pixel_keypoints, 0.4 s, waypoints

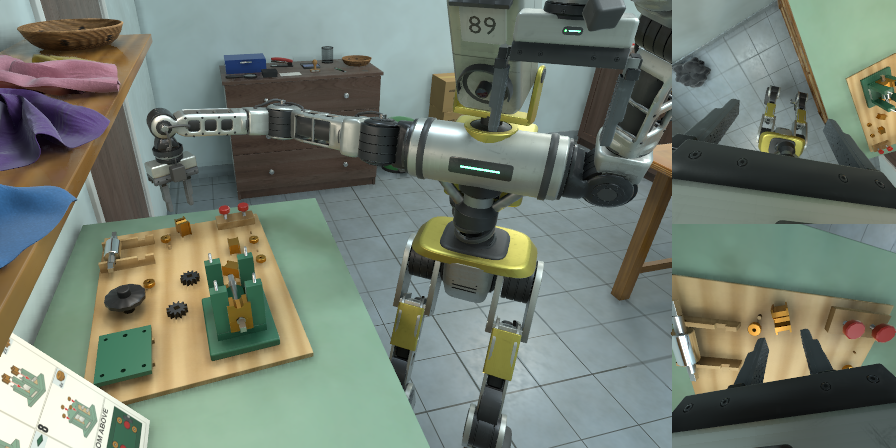R -396 -53 1184, 2 86 51, 77 -35 54, 43. L 247 -113 541, 0 86 51, -91 -21 35, 110. Base. Camera 1486, 0 -86 -51

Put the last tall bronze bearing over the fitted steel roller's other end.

R335417517333485517357474515 L737185500 B500500500
